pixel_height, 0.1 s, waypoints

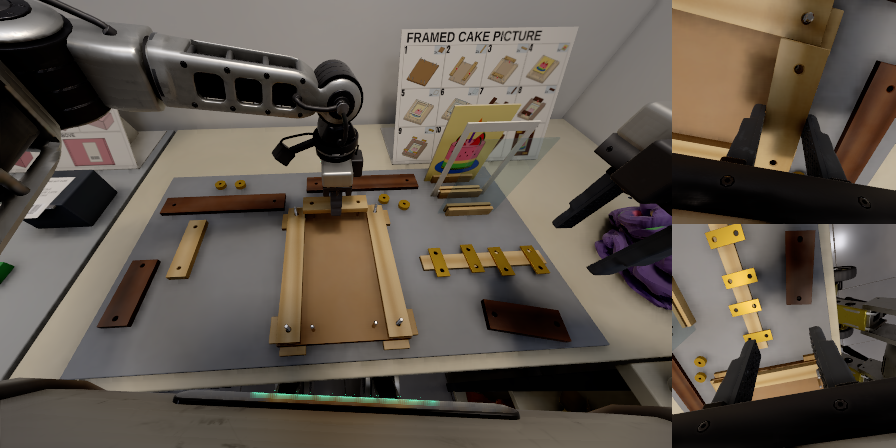R 271 203 130, 0 100 1, 5 1 -100, 48. L -1 340 313, 0 100 0, -6 0 100, 35. Base. Head 2 53. Camera 406, 0 80 60, 100 0 0

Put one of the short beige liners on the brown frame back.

R587240203500500500500 L335203062500501499490 B500500499 E500500
